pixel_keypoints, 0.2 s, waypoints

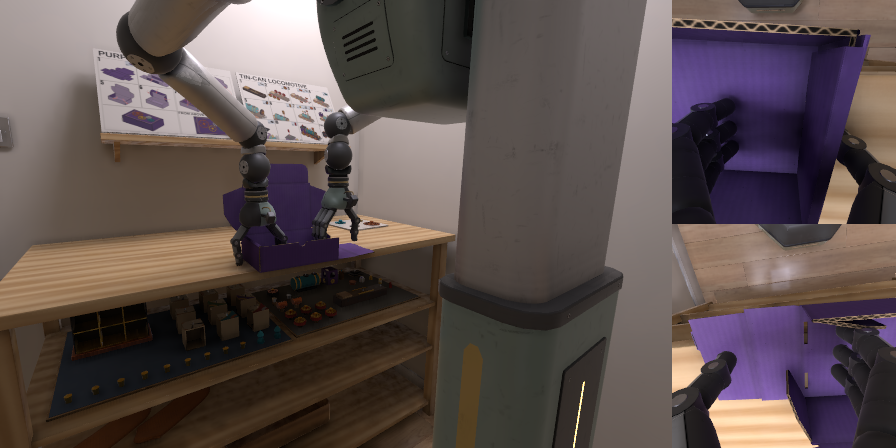R 6 40 941, 0 99 17, -85 9 -52, 94, tips 0 -57 145, 23 57 147, 0 55 147, -23 55 147. L -202 86 864, 1 98 19, -86 10 -49, 90, tips 0 54 145, 23 -54 146, 0 -54 146, -23 -53 147. Base. Camera 1059, 1 -98 -18

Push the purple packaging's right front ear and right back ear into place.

R498458492516517495480525489t500499500i500503499m500500500r500501500 L422484503401554497444546503t500500500i500500500m500500500r500500500 B500500500
